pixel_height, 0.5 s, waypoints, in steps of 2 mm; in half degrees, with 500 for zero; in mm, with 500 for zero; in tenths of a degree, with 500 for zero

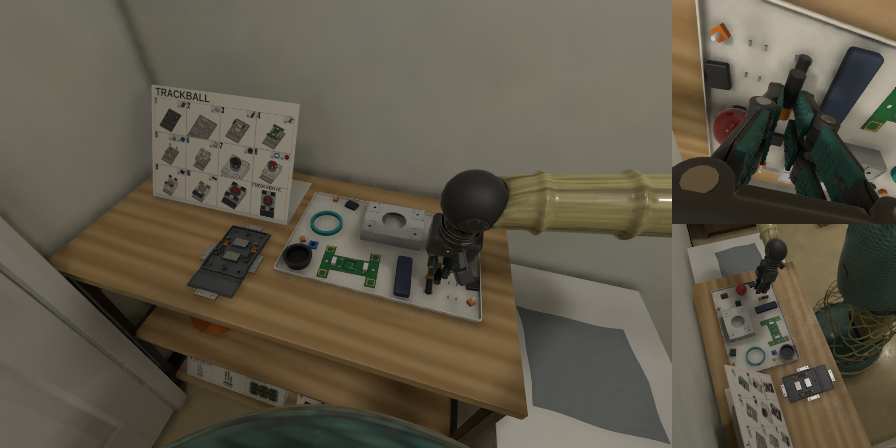R 212 498 392, 9 95 28, -96 1 29, 13. Base. Camera 1375, 0 70 71, 100 0 0

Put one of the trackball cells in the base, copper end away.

R348245441500500500495 B500500500
